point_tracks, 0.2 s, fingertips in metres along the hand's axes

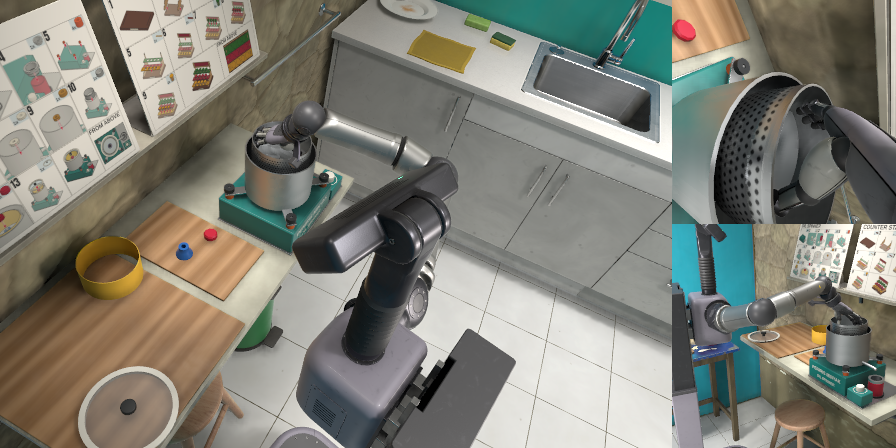R -128 -165 1210, 11 44 89, -90 -34 28, 81, tips 2 -10 100, 19 110 90, 3 110 92, -11 112 87. Base. Camera 1020, 16 -66 -74
0: (271.1, 124.9, 1.103)
1: (300.5, 161.4, 1.196)
2: (264.7, 149.1, 1.224)
3 thumb: (0.002, -0.010, 0.100)
4 index: (0.019, 0.110, 0.090)
5 middle: (0.003, 0.110, 0.092)
6 ring: (-0.011, 0.112, 0.087)
base: (0.000, 0.000, 0.000)

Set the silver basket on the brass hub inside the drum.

0: (270.5, 135.2, 1.124)
1: (299.3, 170.3, 1.217)
2: (264.1, 157.9, 1.245)
3 thumb: (0.014, -0.051, 0.062)
4 index: (0.020, 0.115, 0.086)
5 middle: (0.002, 0.132, 0.070)
6 ring: (-0.012, 0.115, 0.084)
